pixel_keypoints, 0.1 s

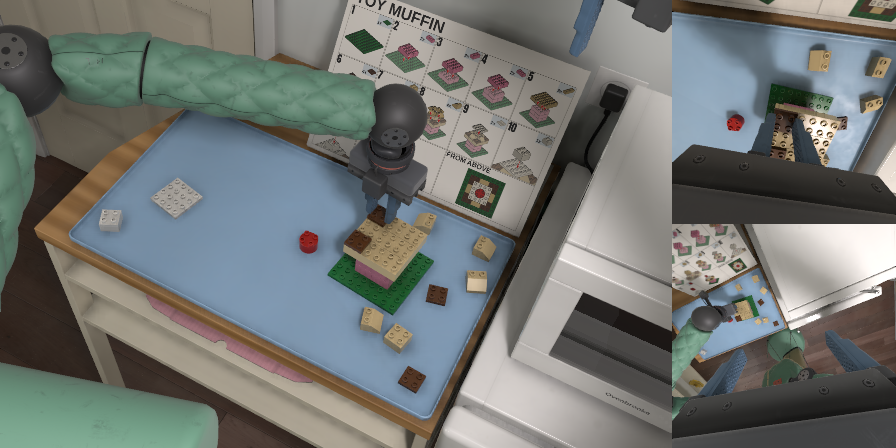R 290 -150 759, -5 60 79, 79 52 -34, 110. L 72 -23 1247, -5 60 80, 82 48 -32, 25. Camera 1079, 5 -60 -79

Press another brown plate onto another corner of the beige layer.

R846122500 L552402501560491499528464502
